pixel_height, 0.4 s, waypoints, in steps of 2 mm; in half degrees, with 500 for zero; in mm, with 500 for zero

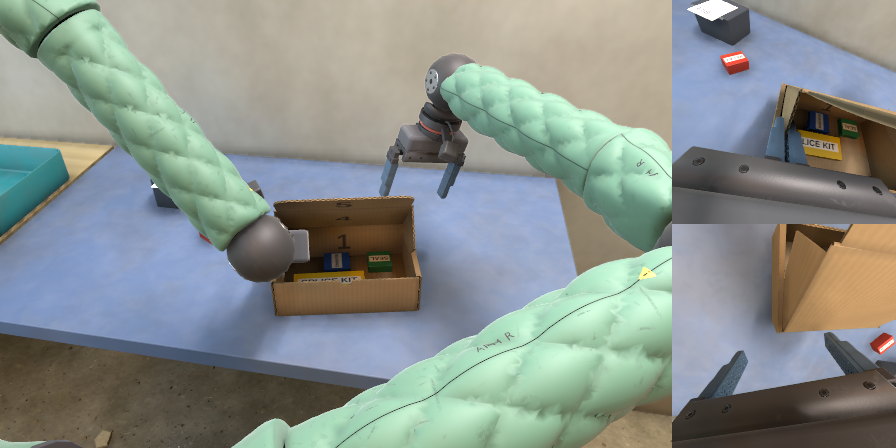R 125 514 831, -24 97 4, -93 -22 -29, 108. L -114 550 719, -2 60 80, 100 -1 3, 2. Camera 1466, -2 57 82, 100 3 0

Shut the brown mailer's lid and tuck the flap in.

R347198466482479521500 L278246458500500500498
